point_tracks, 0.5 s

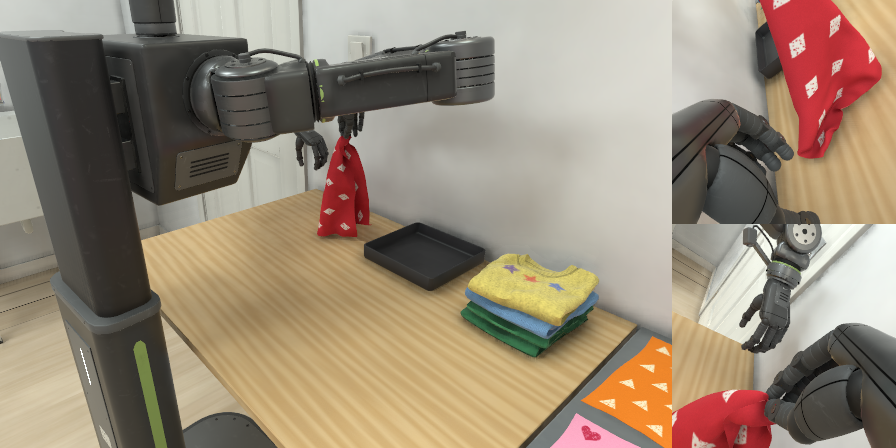R 25 -212 1133, -4 83 56, -30 -55 78, 0, tips 14 38 102, 18 49 106, 4 49 106, -11 42 102, -23 44 92. L -77 -172 1374, 1 91 42, -82 -24 53, 42, tips 13 -12 104, 18 -67 105, 3 -67 105, -11 -67 102, -23 -69 92. Base. Camera 1311, -1 -91 -42
0: (348.6, 83.5, 1.066)
1: (346.9, 135.3, 1.126)
2: (344.3, 131.9, 1.141)
3: (0.014, 0.038, 0.102)
4: (0.018, 0.049, 0.106)
5: (0.004, 0.049, 0.106)
6: (-0.011, 0.042, 0.102)
7: (-0.023, 0.044, 0.092)
10: (306.9, 121.6, 1.324)
11: (299.8, 161.5, 1.390)
12: (316.9, 165.2, 1.357)
13: (0.013, -0.012, 0.104)
14: (0.018, -0.067, 0.105)
15: (0.003, -0.067, 0.105)
16: (-0.011, -0.067, 0.102)
17: (-0.023, -0.069, 0.092)
base: (0.000, 0.000, 0.000)

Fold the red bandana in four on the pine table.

0: (348.8, 56.6, 1.041)
1: (347.1, 111.0, 1.101)
2: (344.4, 107.9, 1.117)
3: (0.015, 0.053, 0.095)
4: (0.017, 0.037, 0.100)
5: (0.004, 0.042, 0.103)
6: (-0.011, 0.043, 0.102)
10: (306.3, 100.7, 1.300)
11: (299.1, 142.3, 1.367)
12: (316.5, 145.6, 1.334)
13: (0.013, -0.011, 0.104)
15: (0.003, -0.066, 0.105)
